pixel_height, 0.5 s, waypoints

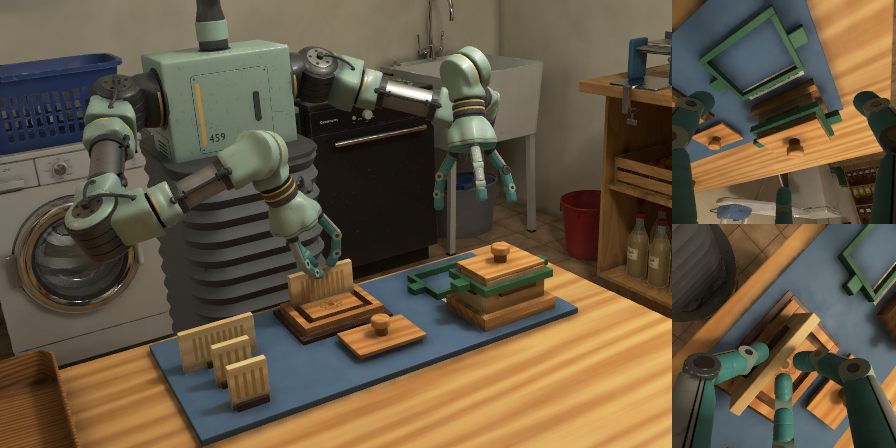R -67 520 1199, 35 92 16, 66 -12 -75, 25, tips 0 -25 147, 12 12 144, -17 9 146. L 226 446 1282, 1 91 -40, 89 17 41, 140, tips 0 78 147, 67 -39 147, -68 -39 147. Base. Camera 622, -3 35 94, 100 8 0

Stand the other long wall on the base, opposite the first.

R278265134448523517559t500475500i531513503m474516501 L476197177500500500499t500500500i500500500m501500499 B500500500
